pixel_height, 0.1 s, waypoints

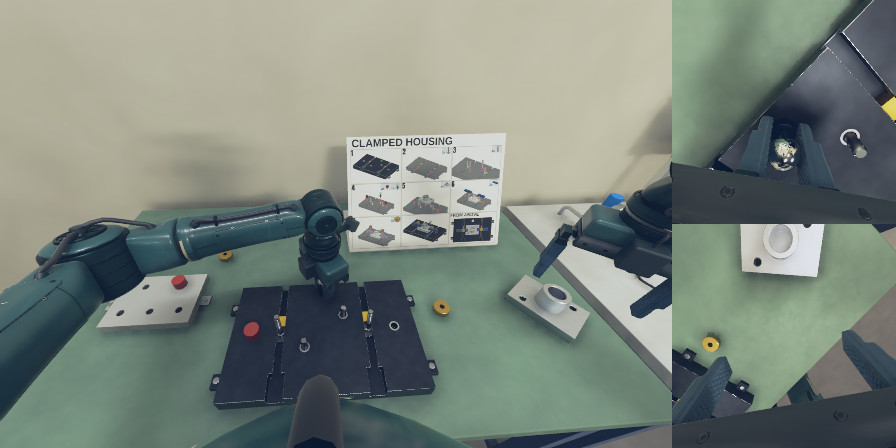R 380 316 230, 0 100 1, 81 1 -58, 110. L -26 456 326, -1 100 1, 55 1 -83, 24. Base. Head -3 40. Camera 503, 0 64 77, 100 0 0

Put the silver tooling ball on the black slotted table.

R586285187500499500500 L323288046500500500515 B501500500
